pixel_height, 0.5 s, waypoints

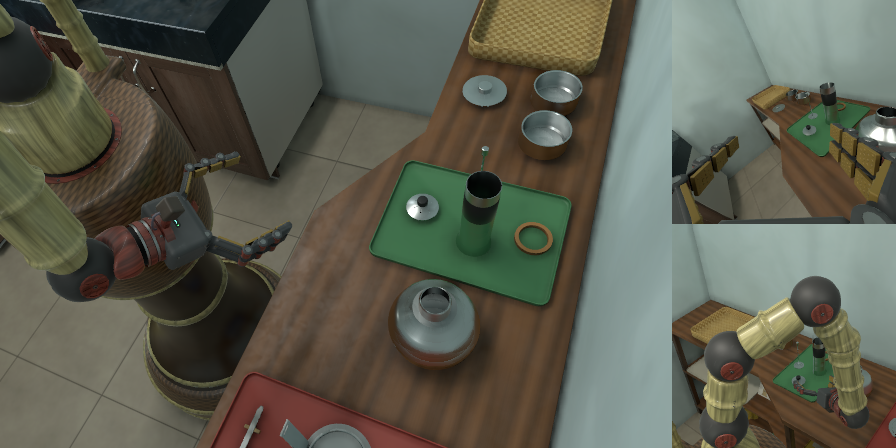R -197 647 478, 72 34 61, 53 31 -79, 132. Base. Camera 930, -11 84 53, 99 13 0

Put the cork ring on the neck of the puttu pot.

R311183289500532518492 B500500500
